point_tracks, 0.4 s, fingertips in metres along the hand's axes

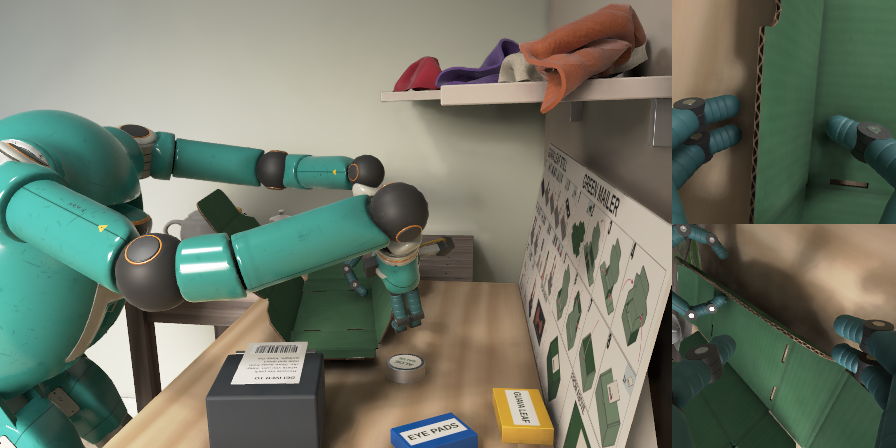R 89 111 916, 5 54 84, 31 79 -52, 70, tips 0 -44 144, 12 43 145, -12 43 145. L 90 128 1134, 13 98 -16, -99 14 3, 58, tips 0 37 136, 12 -37 139, -12 -37 138. Base. Camera 1192, -4 -98 -21
0: (394.8, 257.0, 0.815)
1: (382.2, 270.5, 0.940)
2: (403.3, 320.3, 0.893)
3 thumb: (0.000, -0.044, 0.144)
4 index: (0.012, 0.043, 0.145)
5 middle: (-0.012, 0.043, 0.145)
10: (373.3, 228.5, 1.154)
11: (361.9, 292.5, 1.136)
12: (402.2, 287.2, 1.133)
13 thumb: (0.000, 0.037, 0.136)
14 index: (0.012, -0.037, 0.139)
15 middle: (-0.012, -0.037, 0.138)
base: (0.000, 0.000, 0.000)

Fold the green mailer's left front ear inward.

0: (358.0, 250.4, 0.861)
1: (349.9, 264.0, 0.986)
2: (368.8, 311.2, 0.939)
4 index: (0.012, 0.044, 0.145)
10: (372.8, 233.0, 1.156)
11: (360.5, 297.4, 1.139)
12: (403.6, 291.2, 1.136)
13 thumb: (0.000, 0.043, 0.138)
15 middle: (-0.012, -0.037, 0.139)
